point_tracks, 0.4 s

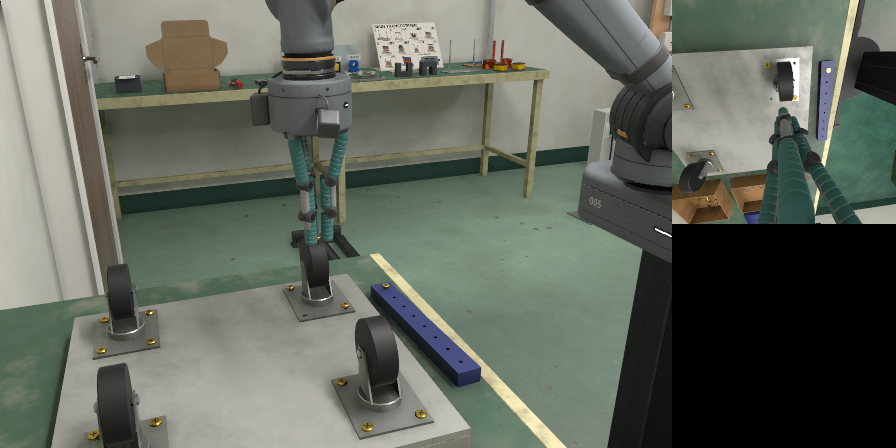R -25 10 772, 3 93 36, 54 -32 78, 11. Base. Camera 1215, -2 -93 -36
0: (311.3, 140.5, 0.728)
1: (309.1, 234.3, 0.760)
2: (322.2, 226.6, 0.784)
base: (0.000, 0.000, 0.000)

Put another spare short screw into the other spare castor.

0: (296.4, 185.3, 0.737)
1: (297.5, 275.2, 0.771)
2: (303.9, 269.0, 0.788)
